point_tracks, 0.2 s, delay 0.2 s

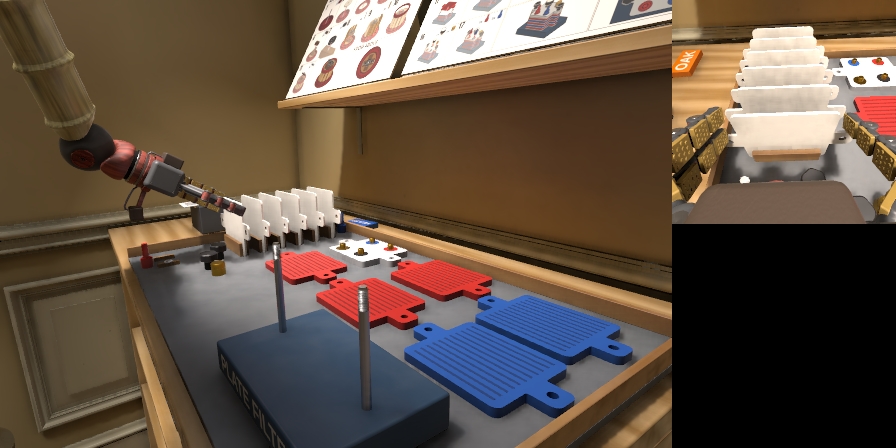R -217 -34 852, 75 35 56, 54 17 -83, 132. Camera 252, -4 -97 -23
0: (175.8, 183.2, 0.785)
1: (220.4, 202.1, 0.915)
2: (244.2, 211.7, 0.789)

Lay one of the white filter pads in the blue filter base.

0: (176.2, 183.2, 0.785)
1: (221.8, 202.5, 0.908)
2: (243.0, 211.1, 0.796)
